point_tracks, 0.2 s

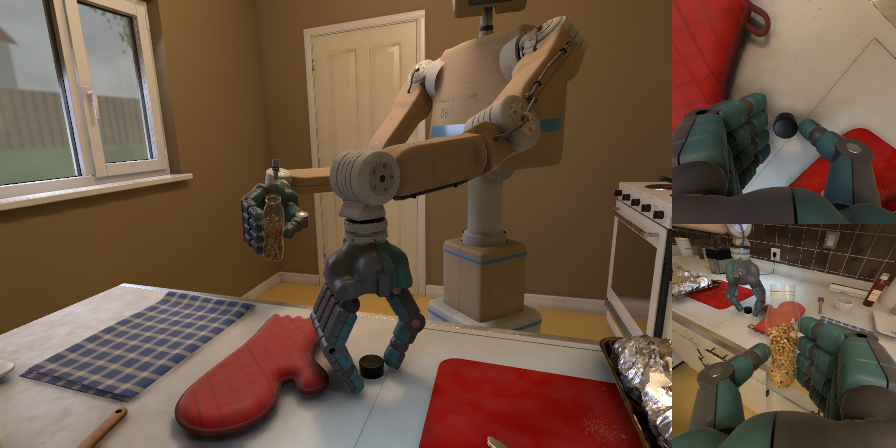R -143 14 902, 9 49 -87, -99 0 -10, 37, tips 0 -33 180, 43 30 184, 14 30 184, -14 30 184, -43 30 184. L 50 196 590, 5 98 22, 97 -9 20, 45, tips 0 36 180, 43 -34 183, 14 -34 183, -14 -34 183, -43 -34 183. Camera 1259, -5 -97 -22
0: (274.6, 205.3, 1.006)
1: (285.0, 229.1, 0.905)
2: (259.6, 229.0, 0.899)
3: (0.000, -0.033, 0.180)
4: (0.043, 0.030, 0.184)
5: (0.014, 0.030, 0.184)
6: (-0.014, 0.030, 0.184)
7: (-0.043, 0.030, 0.184)
10: (366.5, 278.1, 0.564)
11: (389.3, 351.0, 0.597)
12: (347.8, 357.8, 0.583)
13: (0.000, 0.036, 0.180)
14: (0.043, -0.034, 0.183)
15: (0.014, -0.034, 0.183)
16: (-0.014, -0.034, 0.183)
17: (-0.043, -0.034, 0.183)

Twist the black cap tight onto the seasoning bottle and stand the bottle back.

0: (274.6, 205.3, 1.006)
1: (281.7, 229.0, 0.904)
2: (262.8, 229.0, 0.900)
3: (0.000, -0.008, 0.172)
4: (0.043, 0.019, 0.181)
5: (0.014, 0.019, 0.181)
6: (-0.014, 0.019, 0.181)
7: (-0.043, 0.019, 0.181)
10: (367.8, 278.1, 0.565)
11: (386.8, 351.4, 0.597)
12: (352.7, 357.0, 0.586)
13: (0.000, 0.026, 0.177)
14: (0.043, -0.030, 0.182)
15: (0.014, -0.030, 0.182)
16: (-0.014, -0.030, 0.182)
17: (-0.043, -0.030, 0.182)
